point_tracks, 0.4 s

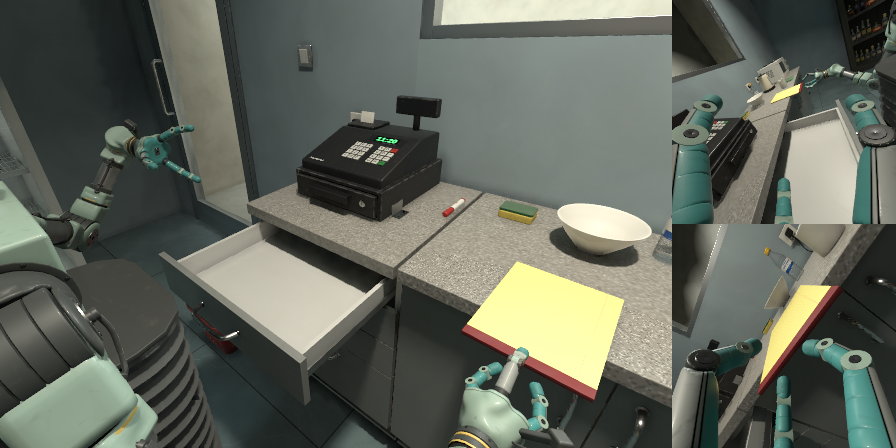R 288 238 549, 67 -35 65, 3 89 45, 52, tips 0 -37 147, 28 16 147, -28 16 147. L -410 -173 907, 88 26 -39, -46 39 -79, 142, tips 0 82 147, 71 -41 147, -71 -41 147. Camera 1372, -3 -88 -48
0: (486.4, 427.0, 0.471)
1: (520.1, 355.3, 0.533)
2: (511.1, 387.1, 0.565)
3: (0.000, -0.037, 0.147)
4: (0.028, 0.016, 0.147)
5: (-0.028, 0.016, 0.147)
10: (148.9, 149.2, 0.953)
11: (152.4, 165.4, 0.842)
12: (203.2, 150.4, 0.971)
13: (0.000, 0.082, 0.147)
14: (0.071, -0.041, 0.147)
15: (-0.071, -0.041, 0.147)

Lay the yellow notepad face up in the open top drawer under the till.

0: (498.3, 405.9, 0.524)
1: (528.0, 346.4, 0.587)
2: (520.6, 367.5, 0.613)
3: (0.000, -0.030, 0.146)
4: (0.022, 0.013, 0.145)
5: (-0.022, 0.013, 0.145)
10: (149.1, 149.3, 0.953)
11: (152.7, 165.4, 0.843)
12: (203.4, 150.4, 0.972)
